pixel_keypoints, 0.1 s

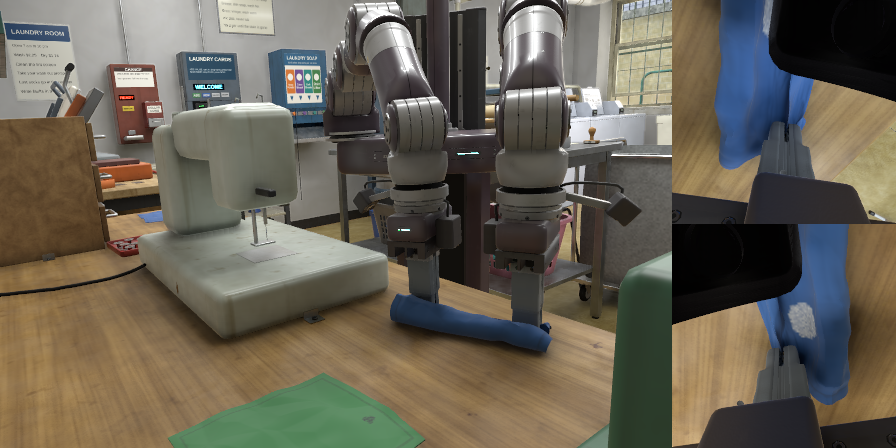R 115 102 611, 9 98 19, -54 21 -81, 2. L 218 110 544, 6 98 21, 54 -21 81, 2. Camera 1029, -6 -98 -21

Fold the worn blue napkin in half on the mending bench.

R582483500591614505583625499 L692493500691639503686653497
